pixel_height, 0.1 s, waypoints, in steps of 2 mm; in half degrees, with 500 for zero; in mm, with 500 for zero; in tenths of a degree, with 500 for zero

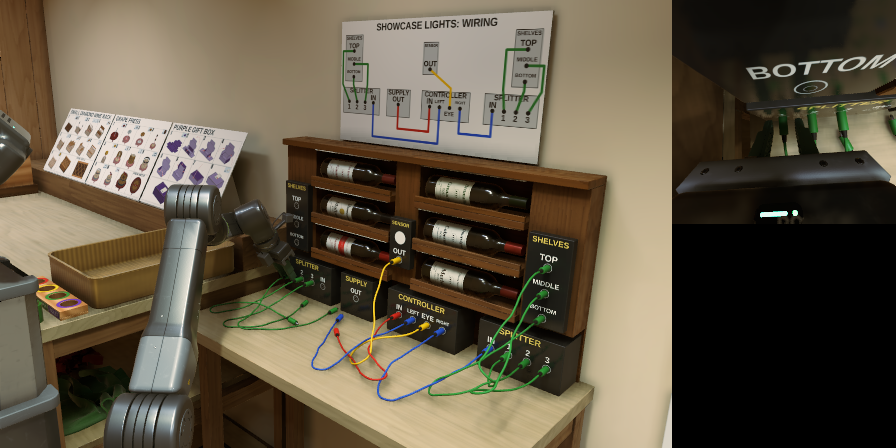R -131 574 1587, 37 85 38, 72 0 -69, 30. Base. Camera 1414, 0 26 97, 100 -1 0

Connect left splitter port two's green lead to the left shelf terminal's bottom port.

R285269426500499500500 B500500501
